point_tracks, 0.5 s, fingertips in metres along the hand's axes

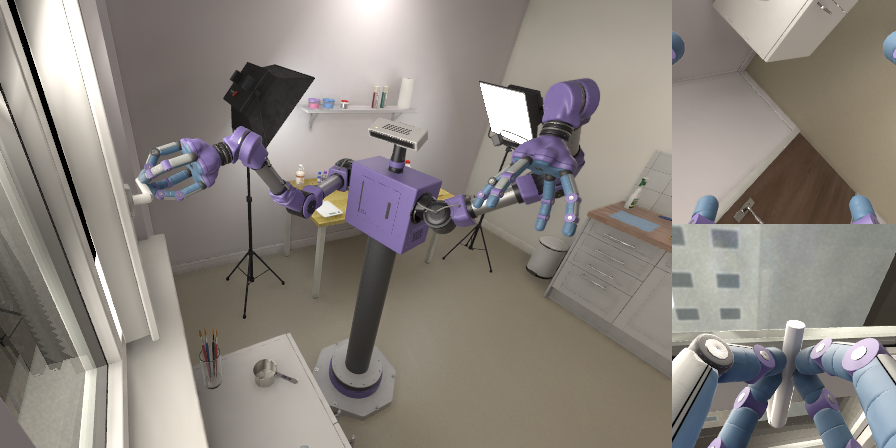R -452 -101 769, -73 45 -51, 48 87 7, 10, tips 0 -11 174, 17 9 176, 5 19 177, -13 -3 175. L 424 -24 746, -35 93 13, -47 -30 83, 195, tips 0 110 179, 110 0 179, 0 -110 179, -110 0 179. Camera 1065, 11 -86 -50
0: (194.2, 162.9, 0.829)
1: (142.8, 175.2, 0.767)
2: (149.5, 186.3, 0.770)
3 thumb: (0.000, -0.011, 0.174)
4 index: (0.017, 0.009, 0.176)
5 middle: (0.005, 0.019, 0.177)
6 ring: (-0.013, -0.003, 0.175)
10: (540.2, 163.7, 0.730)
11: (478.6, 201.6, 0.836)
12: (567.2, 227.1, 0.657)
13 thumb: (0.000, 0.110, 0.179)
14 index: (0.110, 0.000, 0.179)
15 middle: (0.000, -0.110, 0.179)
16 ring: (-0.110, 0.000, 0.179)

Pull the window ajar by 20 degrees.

0: (219.3, 154.2, 0.902)
1: (178.9, 168.7, 0.826)
2: (183.8, 175.2, 0.828)
3 thumb: (0.000, -0.004, 0.170)
4 index: (-0.001, 0.000, 0.166)
5 middle: (0.000, -0.002, 0.164)
6 ring: (0.002, 0.000, 0.165)
10: (540.4, 163.3, 0.731)
11: (478.8, 201.3, 0.836)
12: (567.5, 226.5, 0.657)
